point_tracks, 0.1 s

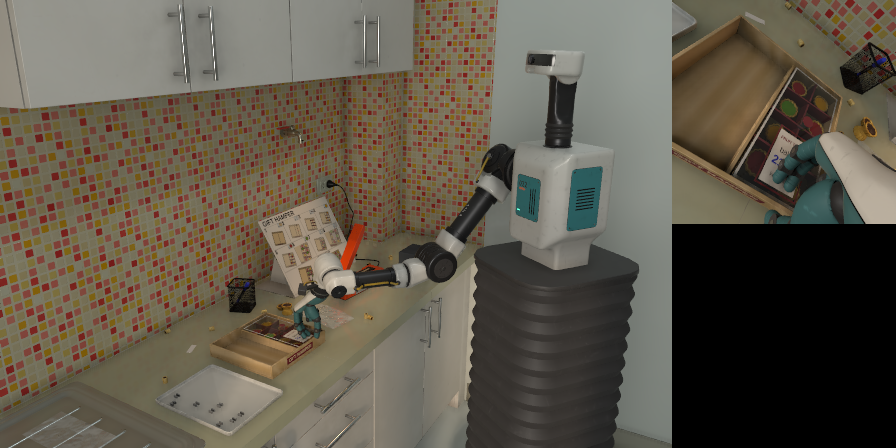R -74 323 1716, 19 97 16, -77 5 63, 26, tips 15 27 124, 24 68 125, 6 67 125, -10 40 66, -21 39 60. Base. Camera 860, -2 -96 -29
0: (301.9, 293.9, 1.697)
1: (315.9, 333.2, 1.702)
2: (304.3, 332.1, 1.731)
3: (0.015, 0.027, 0.124)
4: (0.024, 0.068, 0.125)
5: (0.006, 0.067, 0.125)
6: (-0.010, 0.040, 0.066)
7: (-0.021, 0.039, 0.060)
base: (0.000, 0.000, 0.000)

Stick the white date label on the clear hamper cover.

0: (299.3, 292.6, 1.709)
1: (313.3, 331.6, 1.713)
2: (301.7, 330.5, 1.742)
4: (0.024, 0.068, 0.126)
